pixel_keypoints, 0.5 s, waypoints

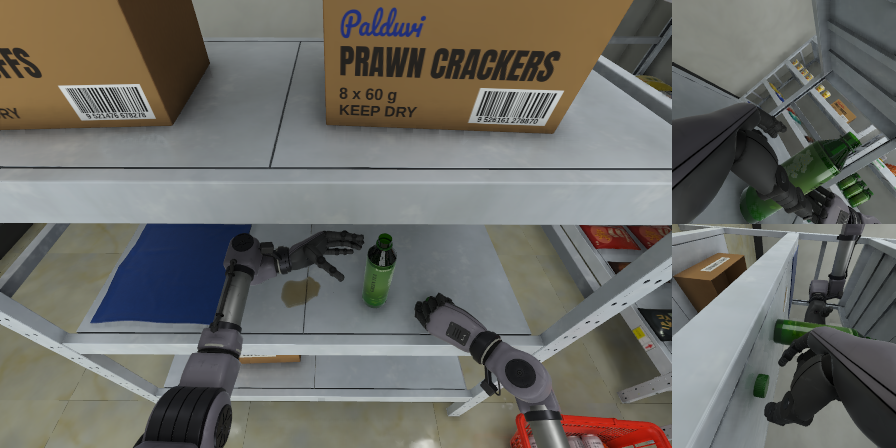R 233 193 709, 8 -30 95, -97 -23 1, 36, tips 15 12 124, 24 81 126, 5 44 74, -11 40 66, -27 38 60. L 30 74 683, 91 31 -28, -42 67 -61, 96, tips 15 10 124, 26 -102 126, 5 -104 125, -16 -104 122, -39 -101 104. Base. Head 0 48. Camera 695, 0 -67 -74

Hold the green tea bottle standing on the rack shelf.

R609663539605619533585612533t500503500i500497500m500500501r500499500l500500500 L492537473532593473549536470t500496501i499502500m500500501r500504500l501503501 B500500500 E500500
